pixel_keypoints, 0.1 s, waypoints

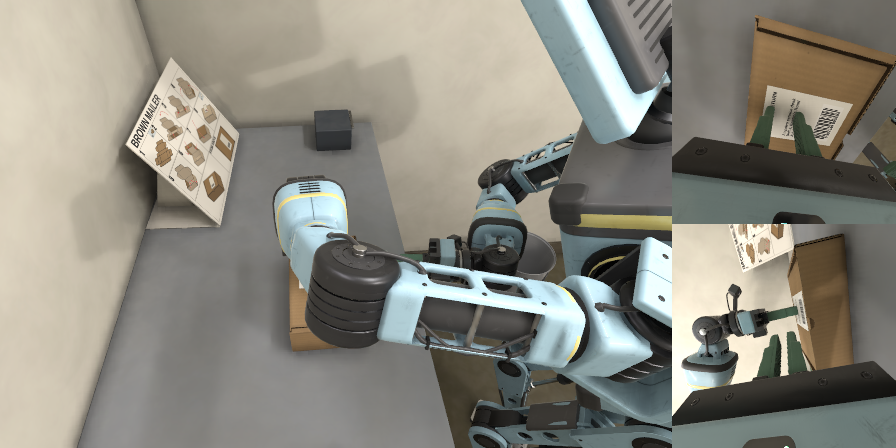R 113 80 867, -99 -2 15, 9 69 72, 10. L -51 95 902, 0 70 72, 100 -6 6, 27. Base. Camera 801, 0 -70 -72

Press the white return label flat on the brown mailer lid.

R614561501554550500554564500 L476510502494566503463569502 B500500500
